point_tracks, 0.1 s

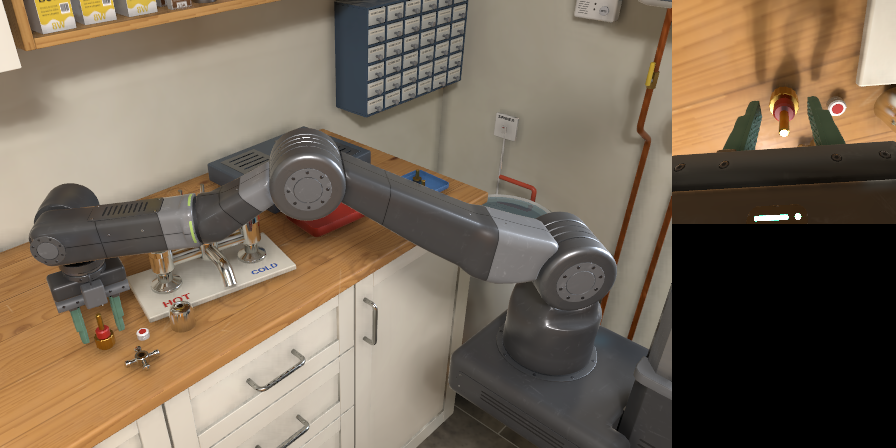R -394 176 1012, 2 85 52, 84 -29 45, 47. Camera 708, -2 -85 -52
0: (84.2, 269.6, 0.950)
1: (80.2, 335.0, 0.997)
2: (120.9, 320.2, 1.028)

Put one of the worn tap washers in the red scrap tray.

0: (79.4, 249.3, 0.931)
1: (75.6, 317.0, 0.978)
2: (117.1, 302.5, 1.009)
